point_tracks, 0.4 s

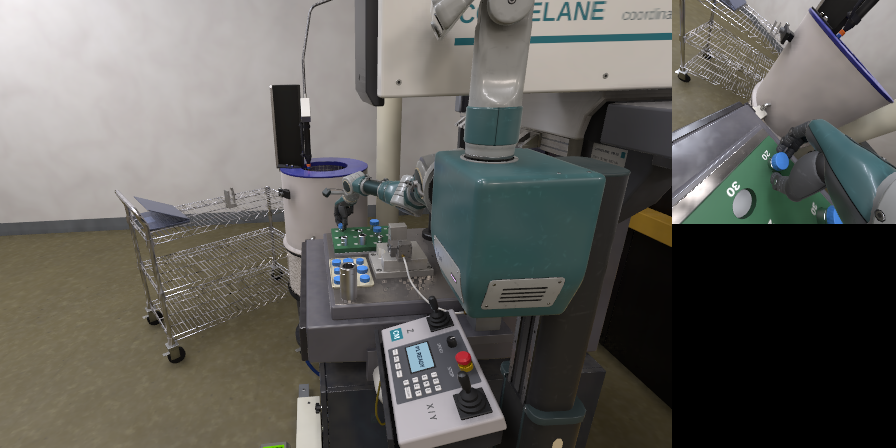R 25 3 1535, 4 93 38, -33 -35 88, 29, tips 15 26 124, 24 70 125, 6 69 126, -10 43 56, -22 42 51. Base. Camera 610, -3 -93 -36
0: (340.5, 194.7, 1.489)
1: (343.6, 225.8, 1.513)
2: (339.4, 221.6, 1.556)
3: (0.015, 0.026, 0.124)
4: (0.024, 0.070, 0.125)
5: (0.006, 0.069, 0.126)
6: (-0.010, 0.043, 0.056)
7: (-0.022, 0.042, 0.051)
base: (0.000, 0.000, 0.000)

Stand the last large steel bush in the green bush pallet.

0: (348.3, 187.4, 1.462)
1: (351.2, 219.2, 1.485)
2: (346.9, 215.0, 1.528)
4: (0.024, 0.069, 0.125)
5: (0.006, 0.068, 0.126)
6: (-0.010, 0.043, 0.059)
7: (-0.021, 0.040, 0.053)
